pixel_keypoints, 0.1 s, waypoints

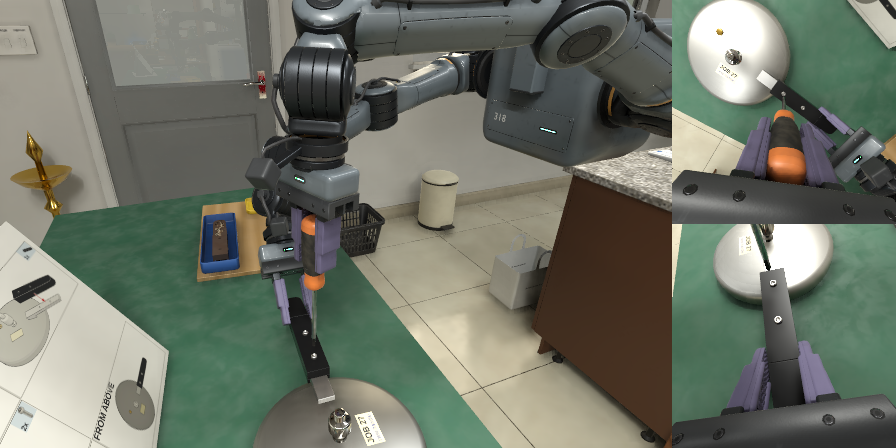R -62 151 683, 22 94 -28, -95 14 -27, 33. L -27 39 522, -4 90 44, -70 -34 63, 30. Base. Camera 499, 0 -89 -45

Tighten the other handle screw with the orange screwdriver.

R449532498468632493455636506 L481407497472541469487543525 B500500500
